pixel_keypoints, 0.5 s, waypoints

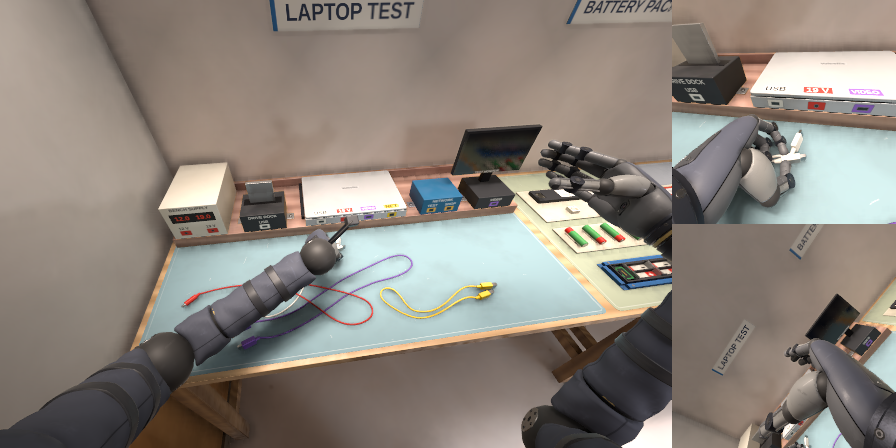R 331 -89 405, -88 -36 31, 47 -59 65, 96, tips 15 -12 123, 21 106 124, 4 106 125, -13 107 122, -28 104 102. L -3 75 761, 43 41 81, 58 56 -59, 1, tips 17 -33 107, 21 -54 108, 6 -45 63, -10 -42 57, -22 -41 51. Base. Camera 1402, 0 -72 -69

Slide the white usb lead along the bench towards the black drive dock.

R817449499 L444515499472543497470539491t501491495i499509495m500500500r500498499l500500500 B500500500
